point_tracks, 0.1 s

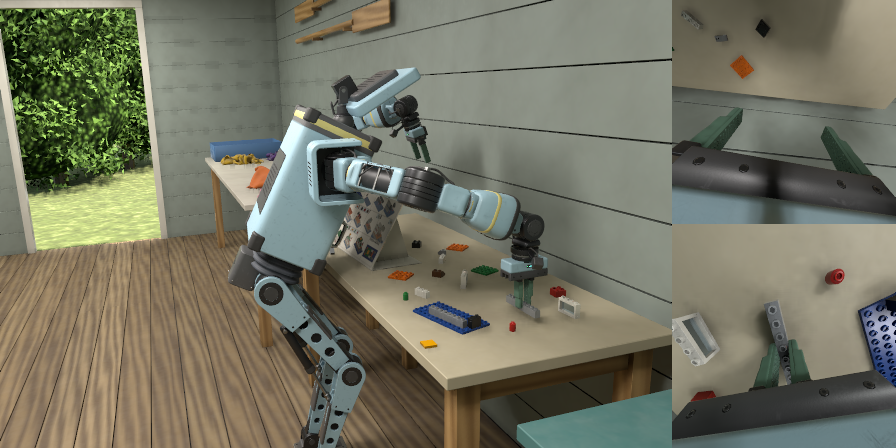R 492 206 1543, 5 97 23, -95 11 -28, 14. L 334 -256 2265, 35 90 27, -17 -23 96, 110. Base. Camera 615, -4 -97 -23
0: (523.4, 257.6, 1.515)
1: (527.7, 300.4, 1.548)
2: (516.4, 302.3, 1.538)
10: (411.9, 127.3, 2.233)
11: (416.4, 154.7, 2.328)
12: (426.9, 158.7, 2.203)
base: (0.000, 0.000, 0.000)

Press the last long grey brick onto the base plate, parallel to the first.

0: (510.9, 246.9, 1.510)
1: (513.0, 290.4, 1.541)
2: (506.5, 291.7, 1.534)
10: (411.7, 127.3, 2.233)
11: (416.3, 154.6, 2.328)
12: (426.7, 158.6, 2.203)
